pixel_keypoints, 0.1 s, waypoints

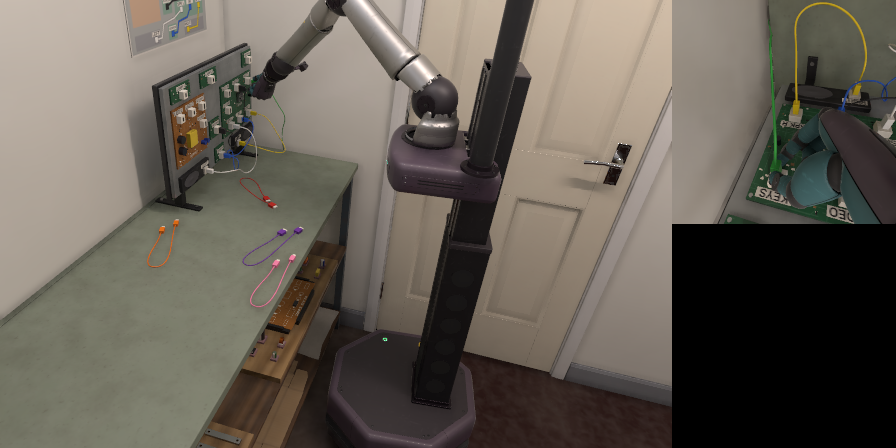R -283 -497 1754, -60 -43 67, -7 87 49, 1, tips 15 35 124, 16 58 126, 7 45 62, -10 43 56, -22 42 50. Base. Camera 1667, 7 -84 -53

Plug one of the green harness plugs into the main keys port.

R434299499416285501416289498t502522491i504476489m500500501r500500500l500500500 B500500500
